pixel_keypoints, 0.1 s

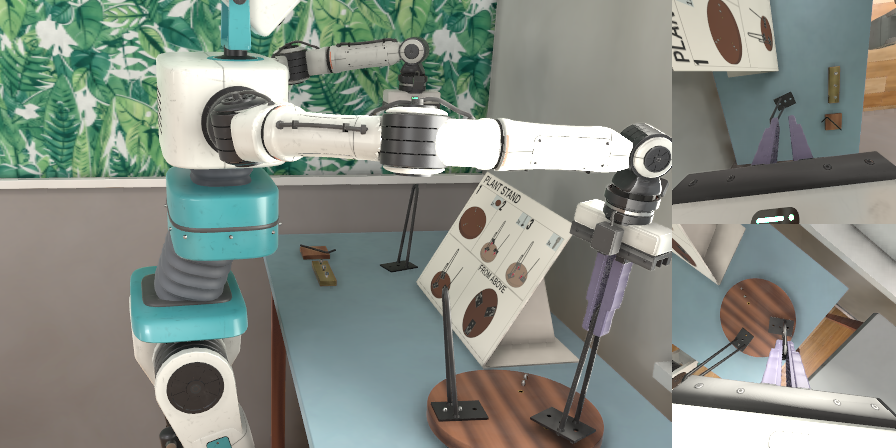R 372 142 1094, -11 92 39, 60 37 -71, 8. L 174 -157 1861, -3 96 29, -98 3 -21, 18. Base. Camera 666, 3 -96 -29

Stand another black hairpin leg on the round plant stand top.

R777538502751646500762655505 L573329500 B500500500
